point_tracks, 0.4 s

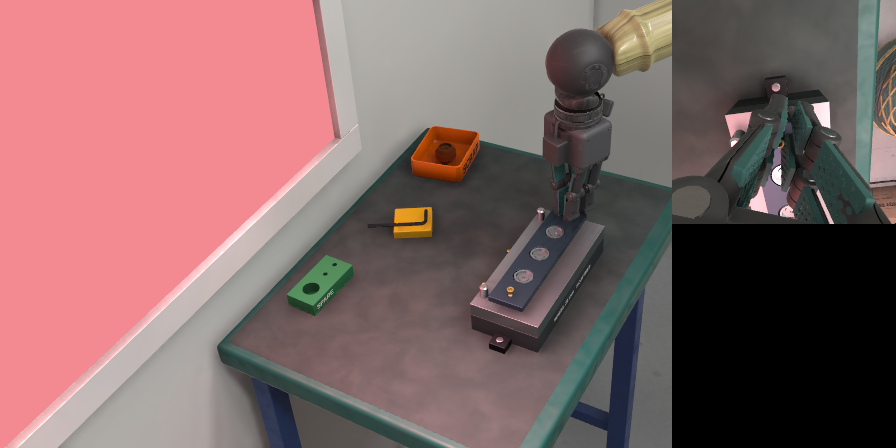R 347 -32 1343, 13 77 62, 52 48 -71, 8. Camera 1746, -13 -77 -62
0: (576.1, 132.5, 1.268)
1: (566.9, 196.7, 1.353)
2: (580.2, 205.7, 1.333)

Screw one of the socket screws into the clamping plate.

0: (577.8, 137.3, 1.259)
1: (576.4, 201.9, 1.341)
2: (575.0, 210.4, 1.326)
